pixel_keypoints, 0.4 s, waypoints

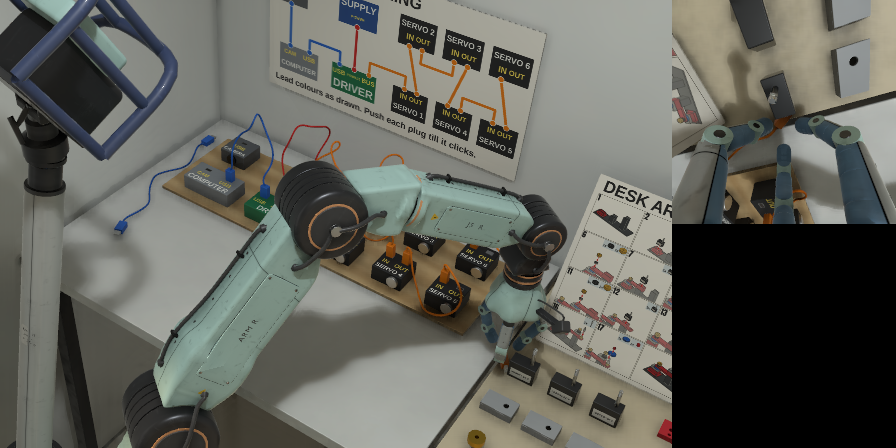R 276 197 1524, -6 77 64, -98 6 -16, 31, tips 0 -23 146, 20 12 146, -21 12 146. Base. Camera 1152, 5 -77 -64

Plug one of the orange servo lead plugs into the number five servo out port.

R676618514676694512649698513t500500500i500500500m500500500
